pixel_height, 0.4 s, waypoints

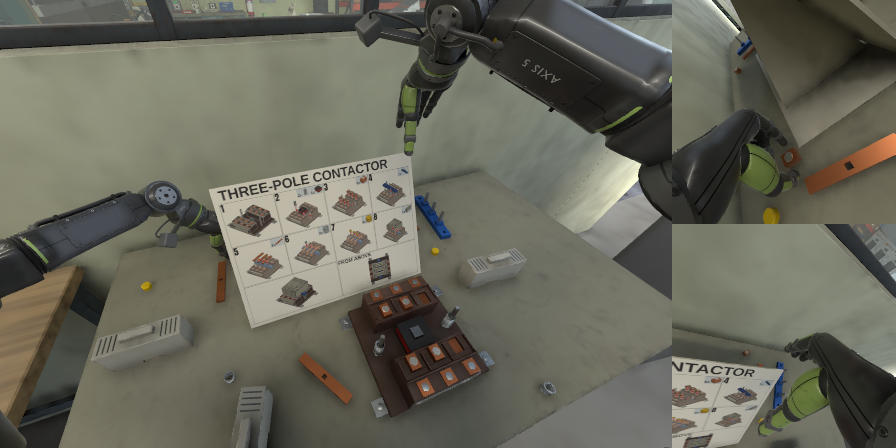R 134 211 464, 0 100 0, 9 0 100, 96, tips 15 -12 123, 21 106 124, 4 106 125, -13 107 122, -28 104 102. L -258 516 424, 0 100 1, -95 0 -30, 23, tips 15 -20 124, 16 -73 126, 6 -44 72, -10 -40 62, -21 -39 57. Base. Camera 536, 0 70 72, 100 0 0

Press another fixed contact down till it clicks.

R405133325500500500500 L236250027500500501501t500499500i500499500m500500502r500500503l500500501 B500500500
